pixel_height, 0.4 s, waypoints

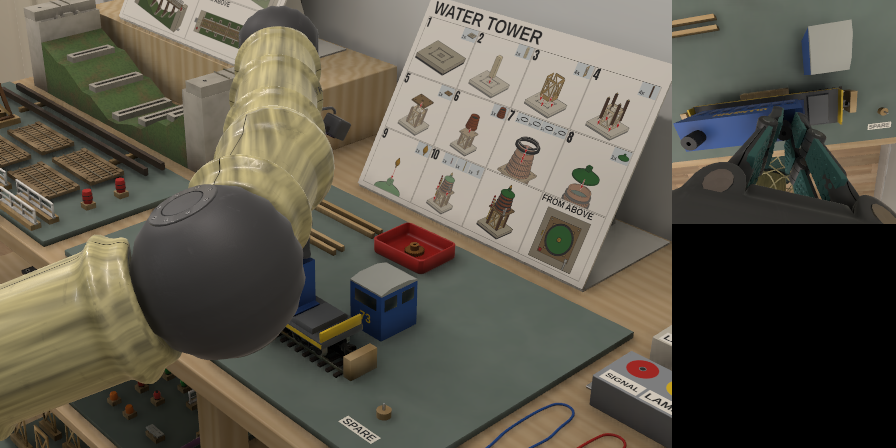R -63 610 1126, 0 100 0, 29 0 -96, 14. Camera 734, 0 46 89, 100 1 0

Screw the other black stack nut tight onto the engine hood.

R284240124499600500486
